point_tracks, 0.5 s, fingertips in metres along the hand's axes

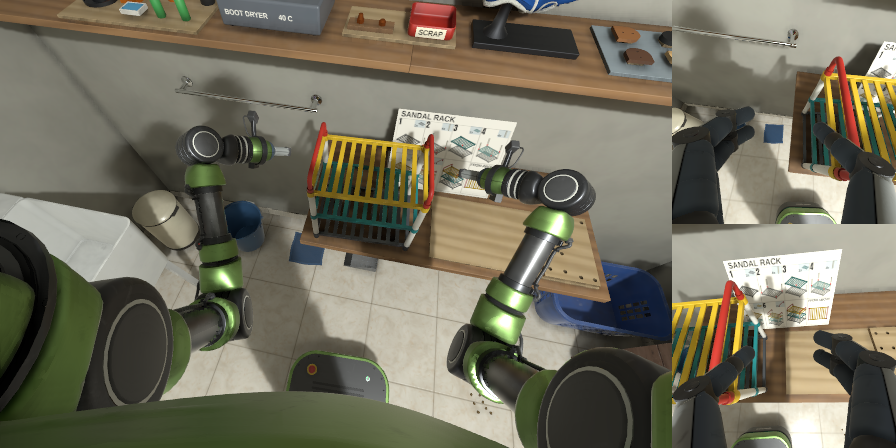R 372 -128 741, 11 -28 95, 99 14 -8, 64, tips 0 -41 145, 12 40 146, -12 40 146. L -177 -206 785, 12 -28 95, 99 14 -8, 64, tips 0 41 145, 12 -40 146, -12 -40 146. Base. Camera 984, 0 -49 -87
0: (500.1, 179.7, 0.627)
1: (463.2, 171.2, 0.744)
2: (496.8, 175.3, 0.738)
3 thumb: (0.000, -0.041, 0.145)
4 index: (0.012, 0.040, 0.146)
5 middle: (-0.012, 0.040, 0.146)
10: (252.8, 148.9, 0.670)
11: (285.0, 149.2, 0.781)
12: (255.0, 145.5, 0.788)
13 thumb: (0.000, 0.041, 0.145)
14 index: (0.012, -0.040, 0.146)
15 middle: (-0.012, -0.040, 0.146)
base: (0.000, 0.000, 0.000)

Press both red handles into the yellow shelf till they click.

done
